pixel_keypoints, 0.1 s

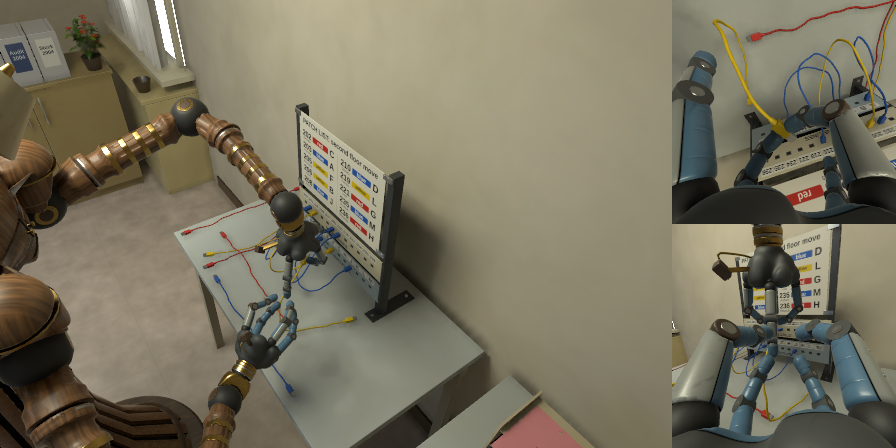R -149 231 1289, 44 -74 50, 67 64 36, 50, tips 0 -34 178, 35 0 179, 0 35 179, -35 0 179. L -93 110 1411, 11 54 83, -91 -29 31, 9, tips 0 14 161, 121 0 175, 0 -15 161, -115 0 177. Base. Camera 2049, 2 -76 -65

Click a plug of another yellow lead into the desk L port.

R421674517434608513449625511i500500500m500500500r500500500 L461523500465551499472555501t500493495m500512492r500500500 B500500500
